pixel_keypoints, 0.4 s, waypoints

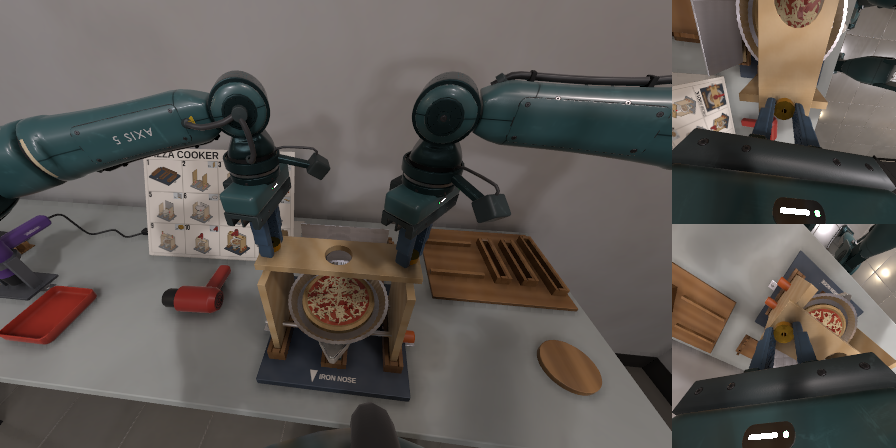R 114 44 400, 0 79 62, -73 42 -54, 25. L -105 30 422, 1 79 61, -23 60 -77, 25. Base. Camera 1297, 0 -79 -61

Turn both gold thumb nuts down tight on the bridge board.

R590438500579541471566542529 L420427497429528535440523467 B500500500
